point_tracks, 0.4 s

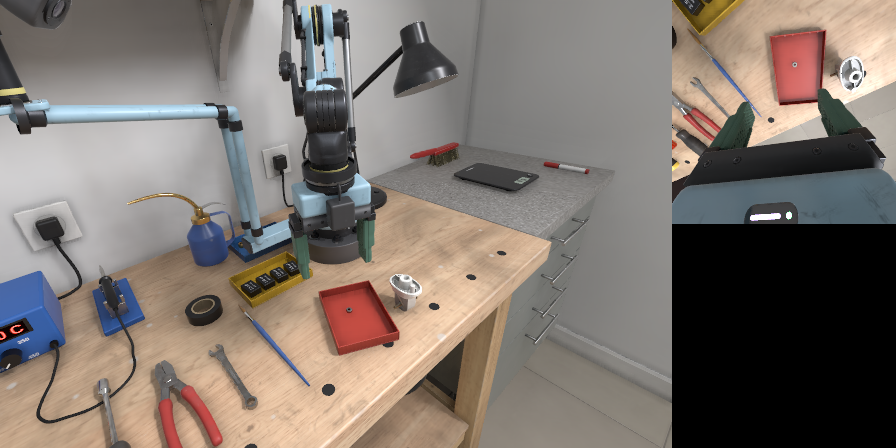R -1 52 500, 5 86 51, 94 -22 27, 86. Camera 416, -7 -88 -46
0: (329.4, 184.4, 0.439)
1: (299.6, 267.0, 0.486)
2: (366.6, 249.5, 0.515)

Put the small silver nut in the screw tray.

0: (328.5, 181.1, 0.434)
1: (295.8, 265.8, 0.479)
2: (368.5, 247.2, 0.510)
